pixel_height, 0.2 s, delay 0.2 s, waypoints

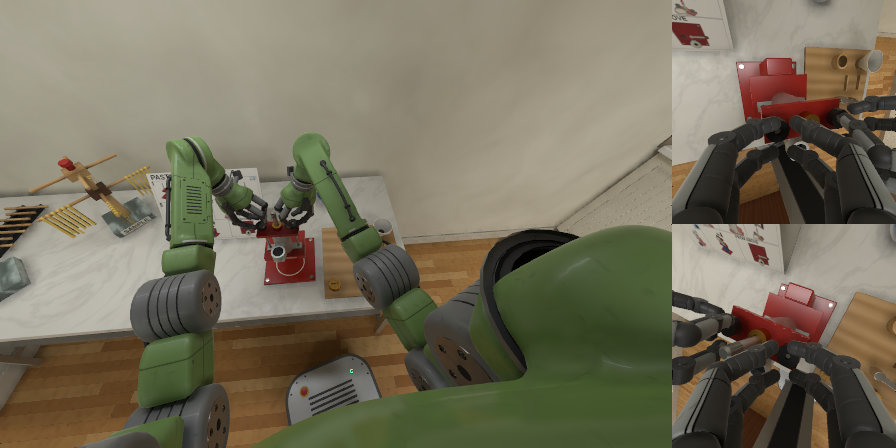R -134 544 419, -32 95 -2, 85 30 44, 8, tips 19 -13 145, 18 11 144, -18 13 144, -18 -13 145. L -235 544 411, 32 95 3, 95 -32 1, 8, tips 20 13 146, 18 -11 145, -18 -13 143, -18 12 145. Base. Camera 844, 0 81 59, 100 0 0

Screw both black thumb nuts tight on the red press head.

R291218299532404502509t499495501i500505502m500504502r500495501 L258220299468405496511t499505501i500494502m500496503r500506501 B500500500
